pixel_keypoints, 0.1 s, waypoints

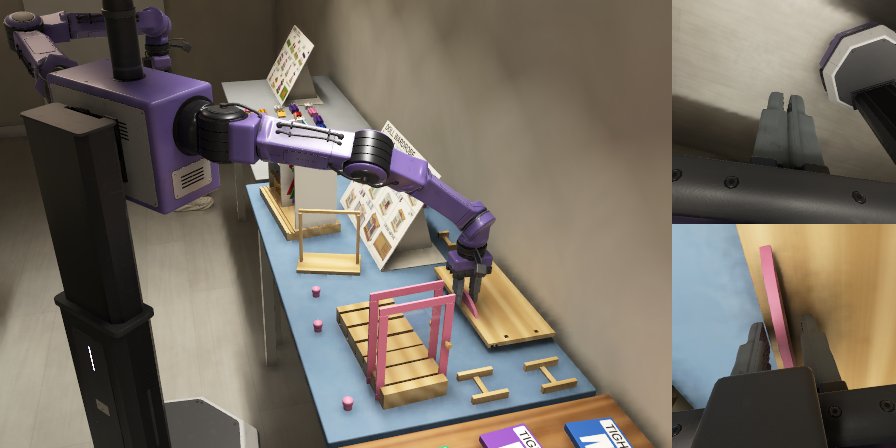R 312 175 1575, -1 88 48, 97 -11 22, 30. L -513 -384 1942, 0 87 49, 42 44 -79, 4. Base. Camera 962, 1 -87 -49

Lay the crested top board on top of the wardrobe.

R632545501624608502631606498 L323247500329310498327304502 B500500500
